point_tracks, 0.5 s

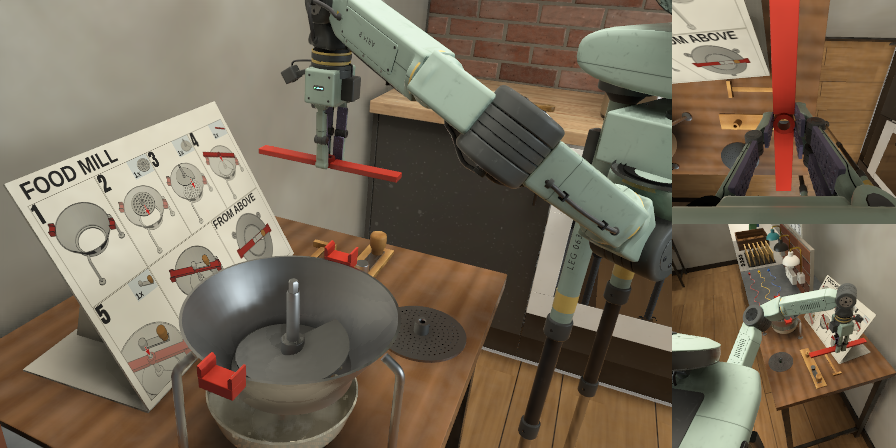R -15 -118 946, -5 90 44, 42 -38 83, 25. Base. Camera 497, 4 -90 -44
0: (329.4, 82.7, 0.894)
1: (320.3, 157.6, 0.928)
2: (331.7, 150.2, 0.965)
base: (0.000, 0.000, 0.000)

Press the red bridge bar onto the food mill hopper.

0: (360.0, 62.9, 0.781)
1: (354.3, 146.9, 0.824)
2: (355.7, 142.9, 0.843)
